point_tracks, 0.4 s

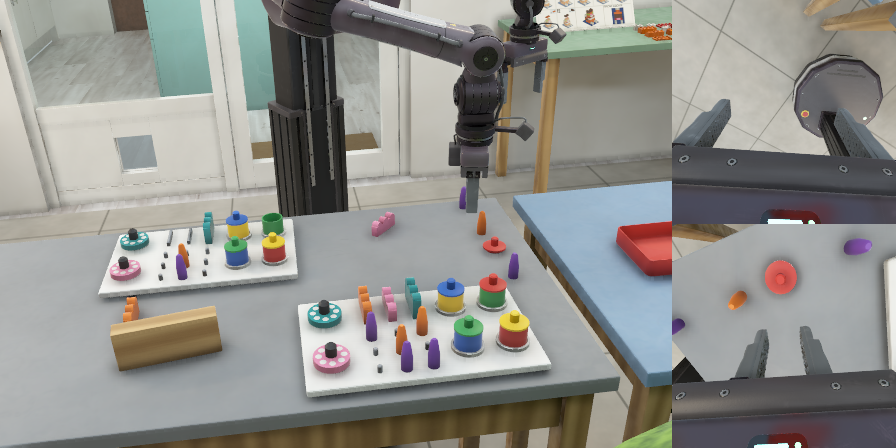R 253 -42 1282, 5 88 48, -15 48 -86, 32. L 431 -308 1608, 5 88 47, -82 31 -48, 110. Base. Camera 686, -5 -88 -47
0: (473.6, 140.1, 1.225)
1: (470.3, 194.1, 1.305)
2: (470.8, 206.7, 1.260)
10: (523.2, 39.7, 1.552)
11: (499.7, 97.4, 1.577)
12: (538.2, 85.6, 1.639)
base: (0.000, 0.000, 0.000)

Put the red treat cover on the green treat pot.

0: (500.7, 155.8, 1.233)
1: (494.2, 208.8, 1.313)
2: (499.0, 221.7, 1.267)
10: (523.2, 39.8, 1.552)
11: (499.8, 97.5, 1.577)
12: (538.3, 85.6, 1.640)
